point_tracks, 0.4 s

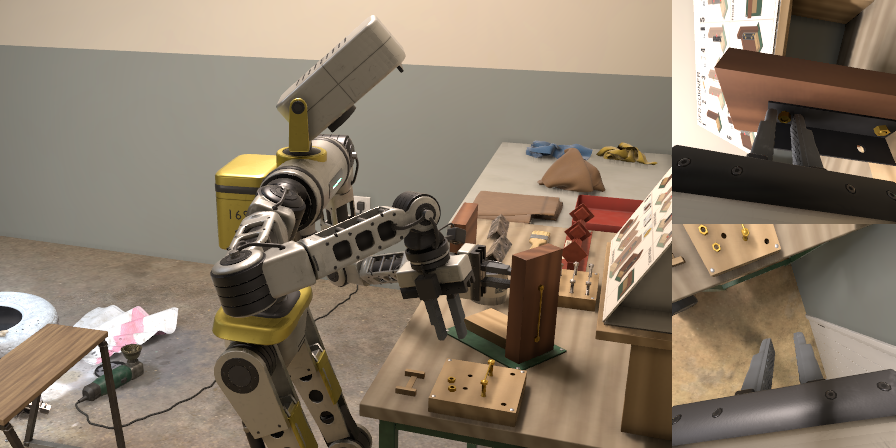R 187 173 1348, 30 92 25, 85 -14 -51, 24. L 374 113 1720, 88 12 -47, 8 92 38, 18. Base. Camera 1667, 0 -94 -33
0: (430.2, 262.4, 1.318)
1: (437.9, 330.7, 1.359)
2: (462.8, 328.7, 1.337)
10: (460.7, 269.4, 1.776)
11: (515.6, 285.9, 1.727)
12: (515.7, 269.5, 1.713)
base: (0.000, 0.000, 0.000)

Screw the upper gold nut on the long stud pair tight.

0: (430.0, 262.5, 1.318)
1: (437.7, 330.8, 1.359)
2: (462.7, 328.8, 1.337)
10: (465.0, 254.4, 1.769)
11: (513.1, 285.5, 1.719)
12: (520.6, 268.7, 1.719)
